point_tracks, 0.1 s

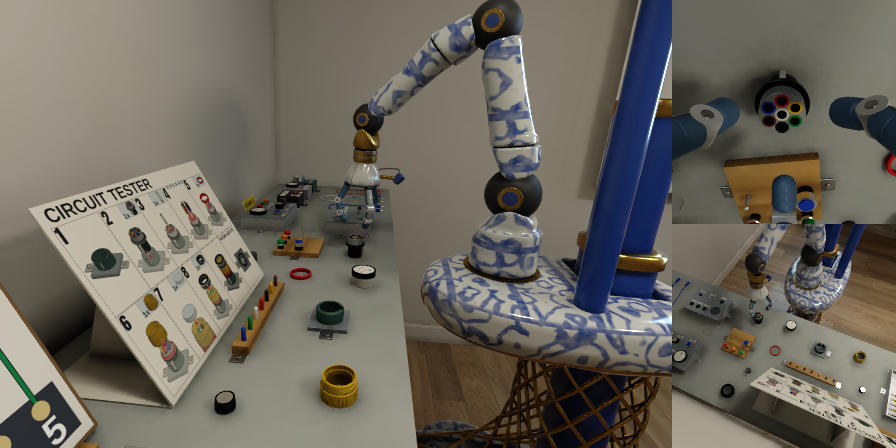R 62 -15 1017, -6 95 31, -68 18 -71, 64, tips 0 -40 146, 35 20 147, -35 20 147. Base. Camera 390, 3 -96 -29
0: (362.7, 171.9, 0.980)
1: (368.8, 214.6, 1.047)
2: (348.2, 220.1, 0.987)
3: (0.000, -0.040, 0.146)
4: (0.035, 0.020, 0.147)
5: (-0.035, 0.020, 0.147)
base: (0.000, 0.000, 0.000)

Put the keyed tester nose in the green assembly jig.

0: (357.5, 180.8, 0.992)
1: (364.8, 222.6, 1.057)
2: (344.3, 228.7, 0.998)
